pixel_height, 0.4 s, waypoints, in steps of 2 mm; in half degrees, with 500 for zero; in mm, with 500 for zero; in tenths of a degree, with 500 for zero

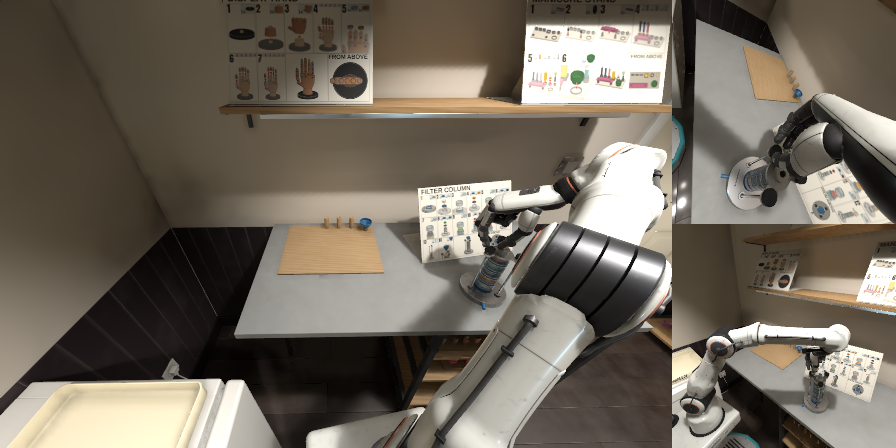R 471 425 513, 1 100 2, -77 0 63, 16, tips 21 48 177, 33 85 178, 9 85 178, -14 57 94, -30 55 84. Base. Camera 1553, 0 57 82, 100 0 0

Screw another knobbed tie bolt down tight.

R494241564498466502499t500501500i500500500m500500501r500501500l500500500 B501501500
